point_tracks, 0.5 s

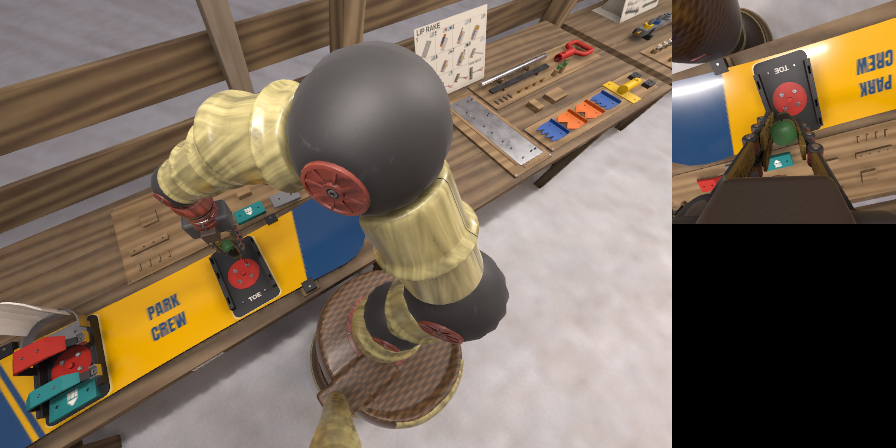R -280 62 718, -1 48 88, -95 26 -15, 32. Base. Camera 865, 0 -48 -88
0: (212.6, 225.0, 0.612)
1: (240.0, 243.4, 0.722)
2: (220.2, 248.8, 0.714)
base: (0.000, 0.000, 0.000)

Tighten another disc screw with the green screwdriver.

0: (210.2, 227.6, 0.618)
1: (235.6, 249.6, 0.721)
2: (220.8, 246.5, 0.725)
